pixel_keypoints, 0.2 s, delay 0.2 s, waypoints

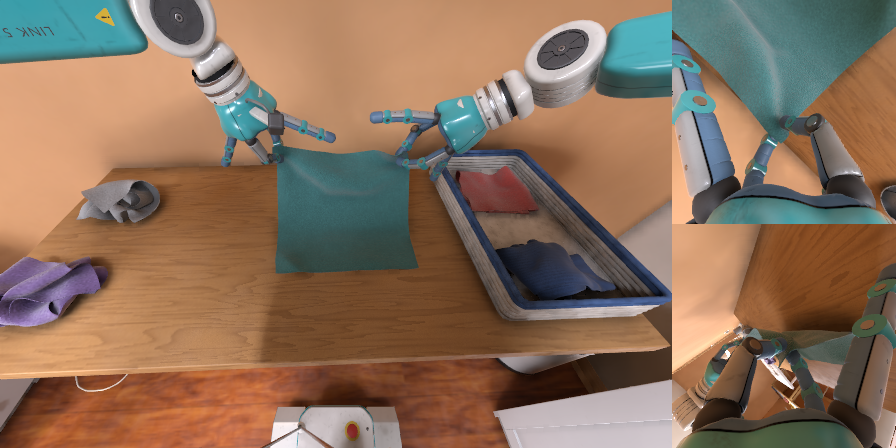R 115 -119 419, -72 31 62, 1 90 -44, 0, tips 0 -5 121, 98 0 106, 0 9 122, -97 0 107. L -99 -117 416, 29 43 85, 1 89 -45, 0, tips 0 3 120, 98 0 107, 0 -8 121, -99 0 106. Base. Head 0 48. Camera 354, 0 -67 -74

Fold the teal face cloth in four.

R638336500564391500565404500t500507496i501500499m500489494r499500499 L398307499442405500443391500t500495497i500500500m500510495r499500499 B501500500 E500500
